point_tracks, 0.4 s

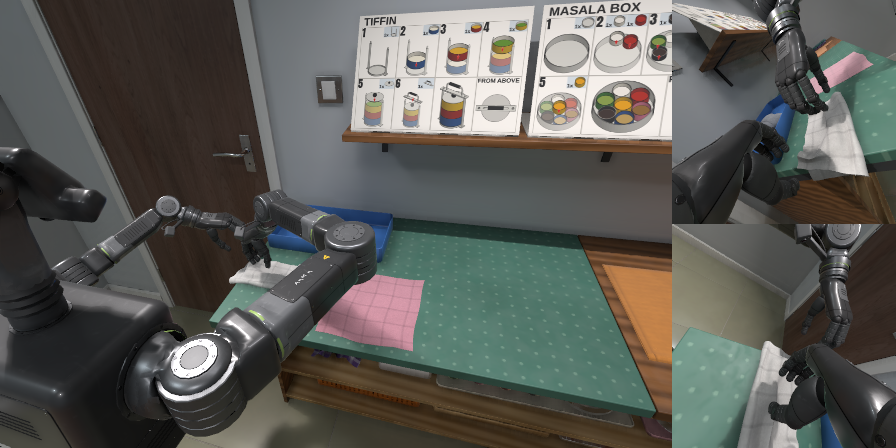R -220 110 1032, 17 85 49, -80 -16 57, 40, tips 15 19 124, 21 75 126, 4 74 125, -12 75 121, -27 77 109. L -323 65 1132, 43 74 52, -90 41 16, 40, tips 15 -19 125, 21 -74 125, 4 -74 126, -13 -75 122, -28 -77 109. Base. Camera 1509, -7 -83 -55
0: (247.6, 225.7, 0.973)
1: (266.8, 263.1, 1.014)
2: (252.8, 258.4, 1.049)
3: (0.015, 0.019, 0.124)
4: (0.021, 0.075, 0.126)
5: (0.004, 0.074, 0.125)
6: (-0.012, 0.075, 0.121)
7: (-0.027, 0.077, 0.109)
10: (211.2, 215.2, 1.069)
11: (226.2, 246.9, 1.137)
12: (242.2, 239.4, 1.127)
13: (0.015, -0.019, 0.125)
14: (0.021, -0.074, 0.125)
15: (0.004, -0.074, 0.126)
16: (-0.013, -0.075, 0.122)
17: (-0.028, -0.077, 0.109)
base: (0.000, 0.000, 0.000)

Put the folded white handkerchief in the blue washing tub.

0: (221.3, 231.8, 0.969)
1: (245.3, 267.4, 1.010)
2: (230.3, 265.6, 1.040)
3: (0.015, 0.020, 0.124)
6: (-0.012, 0.074, 0.121)
10: (201.1, 221.6, 1.081)
11: (223.1, 251.3, 1.143)
12: (236.2, 242.5, 1.123)
14: (0.021, -0.075, 0.125)
